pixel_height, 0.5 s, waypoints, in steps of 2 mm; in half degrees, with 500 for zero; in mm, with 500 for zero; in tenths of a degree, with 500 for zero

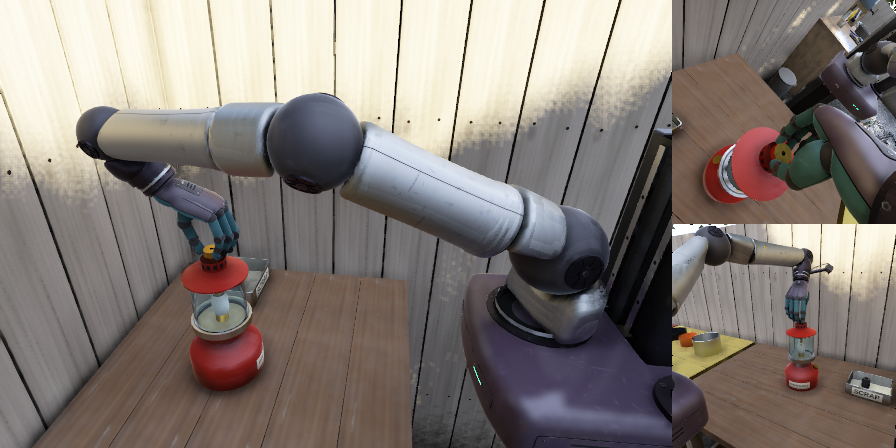R -215 362 609, 1 100 0, 99 -1 13, 21, tips 16 30 124, 22 66 125, 4 67 125, -13 61 121, -28 63 109. Base. Camera 1457, 0 46 89, 100 -1 0

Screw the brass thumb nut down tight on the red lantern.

R208247547499425500516t500489500i500509500m500509500r500511500l500513500
